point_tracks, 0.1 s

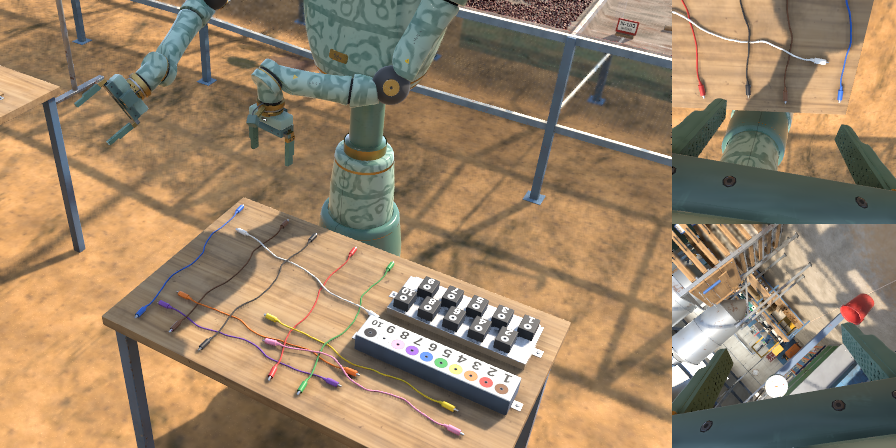R -596 -253 1909, -69 68 -25, 51 71 49, 110. L -165 -184 1972, -4 80 61, -76 -41 50, 110. Base. Camera 1341, 4 -79 -61
0: (131.7, 90.3, 1.939)
1: (77.3, 100.3, 1.877)
2: (112.0, 140.8, 1.941)
10: (269.9, 109.7, 1.899)
11: (252.5, 141.9, 2.004)
12: (289.2, 160.5, 1.940)
base: (0.000, 0.000, 0.000)

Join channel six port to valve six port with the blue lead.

0: (135.3, 95.5, 1.903)
1: (86.5, 105.3, 1.808)
2: (114.2, 146.4, 1.895)
10: (270.0, 109.6, 1.899)
11: (252.5, 141.9, 2.004)
12: (289.2, 160.5, 1.940)
